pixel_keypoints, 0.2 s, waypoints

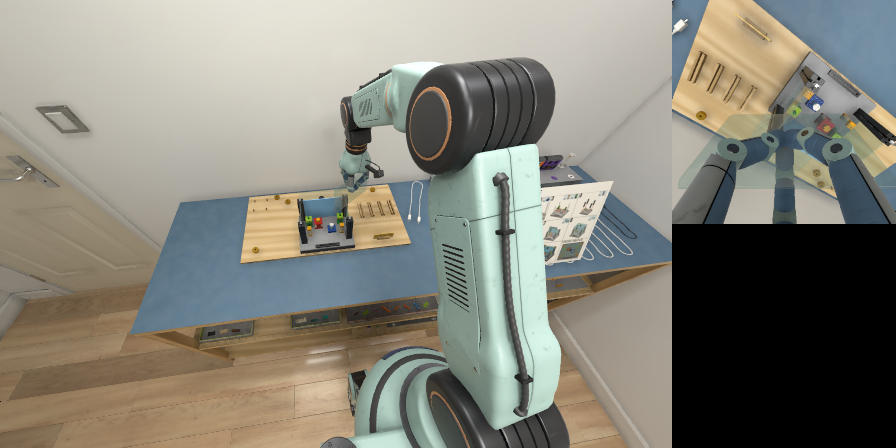R 57 -122 739, 1 58 82, -97 19 -12, 0, tips 0 -5 146, 6 4 146, -9 6 146. Base. Head -7 53. Camera 764, 0 -60 -80

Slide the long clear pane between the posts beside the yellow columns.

R503410468508455470498454475t500516491i482489486m521487486 B500500500
